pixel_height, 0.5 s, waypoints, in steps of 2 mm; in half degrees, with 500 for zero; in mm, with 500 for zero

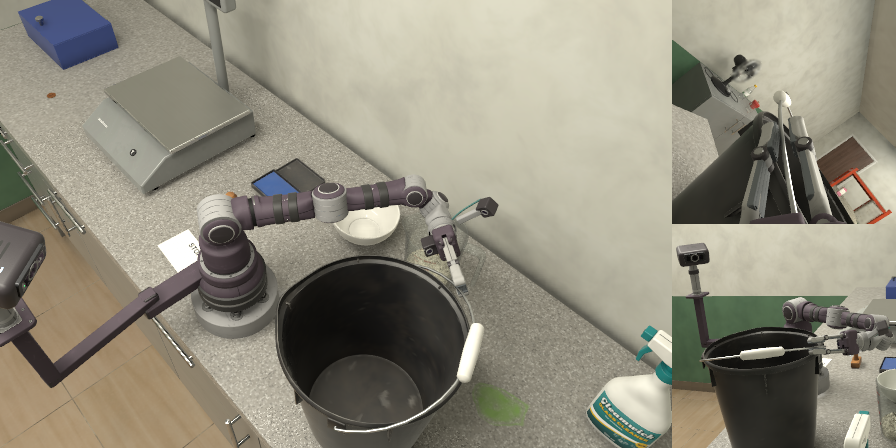R 188 697 496, 7 -18 -98, -35 -92 15, 11. Camera 1891, 1 75 66, 100 -1 0

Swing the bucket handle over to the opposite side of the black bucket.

R448264613483500458493
